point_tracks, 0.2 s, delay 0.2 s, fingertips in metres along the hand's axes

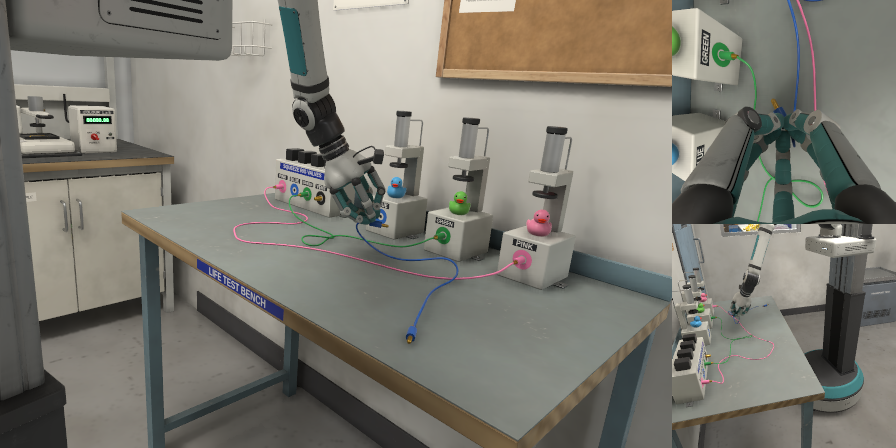R 72 -18 1060, 46 84 27, -88 42 22, 8, tips 0 -11 145, 9 -2 145, 9 9 145, -8 10 146, -11 -4 145. Base. Camera 358, 7 -96 -27
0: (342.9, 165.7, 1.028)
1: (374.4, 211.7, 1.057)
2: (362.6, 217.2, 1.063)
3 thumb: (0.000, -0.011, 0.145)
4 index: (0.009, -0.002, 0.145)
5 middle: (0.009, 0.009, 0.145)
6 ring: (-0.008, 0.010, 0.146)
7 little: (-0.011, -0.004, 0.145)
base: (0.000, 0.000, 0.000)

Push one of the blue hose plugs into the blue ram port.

0: (339.1, 168.9, 1.091)
1: (365.6, 207.7, 1.150)
2: (358.8, 212.6, 1.147)
3 thumb: (0.000, -0.010, 0.144)
4 index: (0.006, -0.002, 0.143)
5 middle: (0.006, 0.007, 0.144)
6 ring: (-0.005, 0.006, 0.144)
7 little: (-0.008, -0.003, 0.143)
